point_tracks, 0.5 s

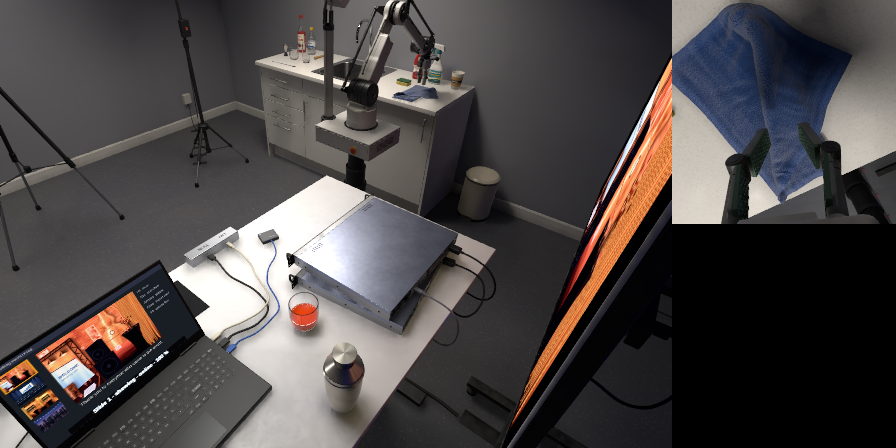R 580 -961 2615, -2 79 61, 47 55 -70, 36. Base. Camera 927, 1 -79 -62
0: (423.2, 62.9, 2.542)
1: (417.9, 80.2, 2.635)
2: (423.0, 82.6, 2.596)
base: (0.000, 0.000, 0.000)

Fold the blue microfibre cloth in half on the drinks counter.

0: (430.7, 61.8, 2.555)
1: (425.8, 78.9, 2.650)
2: (429.9, 81.4, 2.608)
